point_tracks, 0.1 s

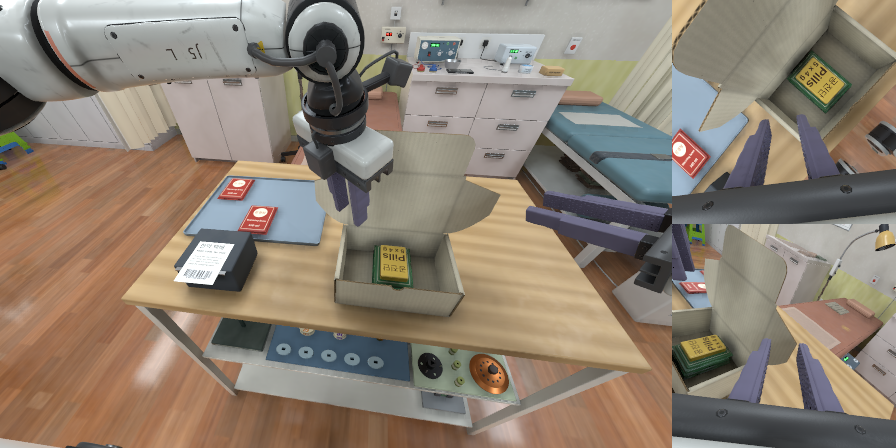R 317 -25 377, -47 -33 82, 80 -54 25, 34. L 25 -24 424, 14 53 84, 66 58 -47, 34. Base. Head 11 43. Camera 1268, 0 -73 -68
0: (668.8, 236.0, 0.279)
1: (533.5, 216.4, 0.370)
2: (554.8, 197.6, 0.384)
10: (341.9, 155.9, 0.324)
11: (361.2, 218.0, 0.412)
12: (339.1, 200.4, 0.437)
base: (0.000, 0.000, 0.000)
head: (0.189, 0.751)

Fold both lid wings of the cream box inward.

0: (662.7, 224.0, 0.281)
1: (529.0, 211.9, 0.374)
2: (549.3, 192.6, 0.388)
10: (335.9, 149.3, 0.321)
11: (355.8, 214.8, 0.407)
12: (335.3, 196.3, 0.434)
head: (0.187, 0.751)
